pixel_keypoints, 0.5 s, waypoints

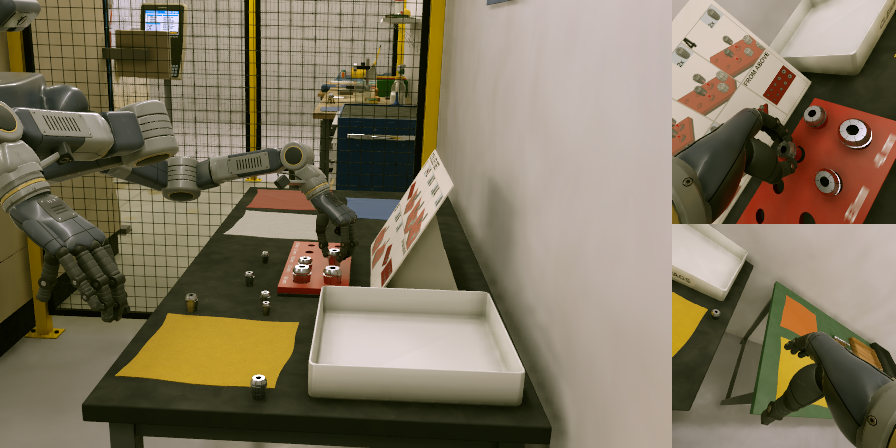R -323 96 887, -2 96 27, 94 11 -32, 96, tips 15 -12 123, 21 106 124, 4 106 125, -13 107 122, -28 104 102. L -3 67 1580, -2 96 27, -85 -16 50, 24, tips 16 -26 124, 25 -65 126, 7 -65 125, -10 -43 56, -22 -42 51. Base. Camera 554, 2 -96 -27

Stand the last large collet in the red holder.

R239475500 L499470501493545499504548503t503479494i497512496m499510496r500500500l500500500 B500500500
